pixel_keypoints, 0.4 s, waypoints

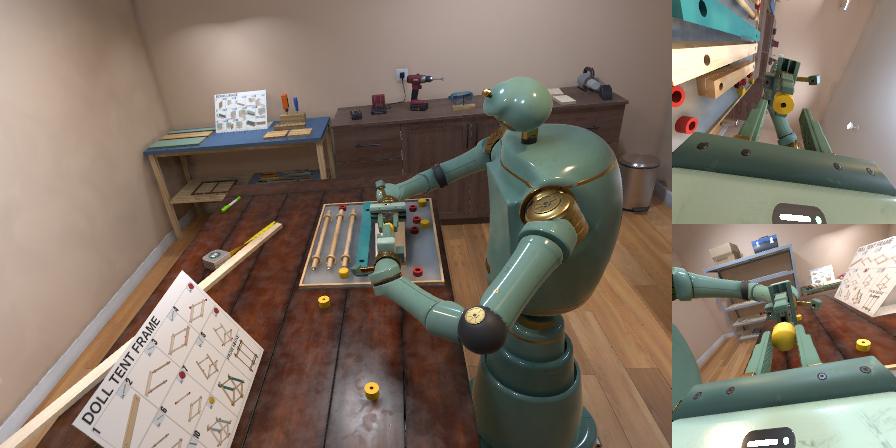R 154 11 1311, -11 48 -87, -99 6 15, 31. L 147 36 1269, 10 -50 86, -13 -87 -48, 46. Base. Camera 825, -12 -87 -48

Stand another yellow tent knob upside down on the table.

R551477500554503502547504499 L550539529549492527551521526 B500500500
